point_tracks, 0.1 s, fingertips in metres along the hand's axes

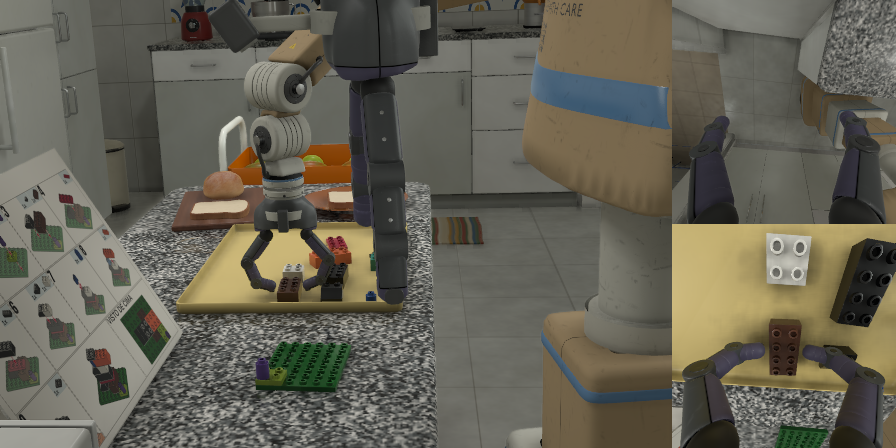R -69 101 1400, 4 97 26, 100 -3 -5, 39, tips 0 -28 130, 0 28 130. L 24 7 542, 4 96 26, -6 -26 96, 126, tips 0 75 146, 0 -74 147. Base. Camera 473, -4 -96 -26
0: (284.1, 212.9, 1.369)
1: (269.2, 290.8, 1.401)
2: (308.5, 289.7, 1.398)
3 thumb: (0.000, -0.028, 0.130)
4 index: (0.000, 0.028, 0.130)
10: (369.2, 24.4, 0.511)
11: (365.1, 204.7, 0.612)
12: (390.9, 274.3, 0.472)
13 thumb: (0.000, 0.075, 0.146)
14 index: (0.000, -0.074, 0.147)
base: (0.000, 0.000, 0.000)

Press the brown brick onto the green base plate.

0: (284.2, 213.4, 1.369)
1: (269.1, 291.3, 1.401)
2: (308.5, 290.2, 1.399)
3 thumb: (0.000, -0.029, 0.130)
10: (369.5, 24.4, 0.510)
11: (365.2, 204.8, 0.612)
12: (391.2, 274.4, 0.471)
